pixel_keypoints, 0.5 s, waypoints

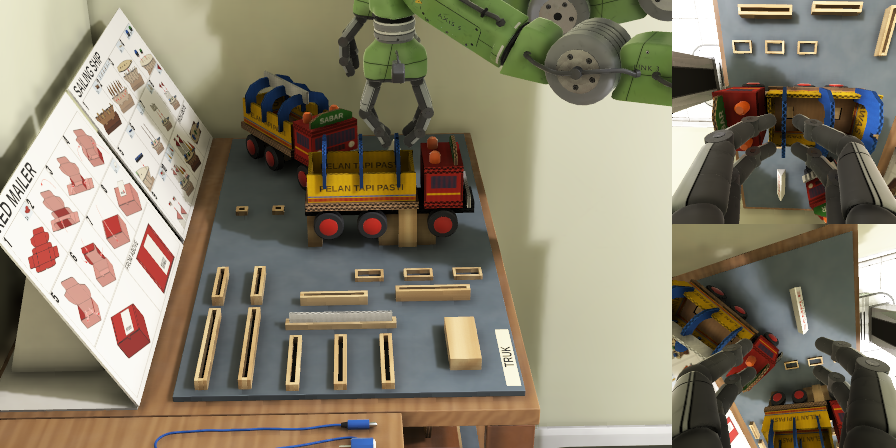R 70 -264 1901, -6 89 46, 97 15 -17, 70, tips 19 -43 147, 18 43 147, -18 43 146, -18 -42 147. L 91 -136 1677, 5 89 45, -100 3 4, 17, tips 19 16 146, 18 -17 146, -18 -16 146, -18 16 146. Base. Camera 833, -3 -89 -46

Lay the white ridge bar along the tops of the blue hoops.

R545164500514262500567272500t500500500i500500500m500500500r500500500 L549245470537365468564359474t500500500i500500500m500500500r500500499 B500500500
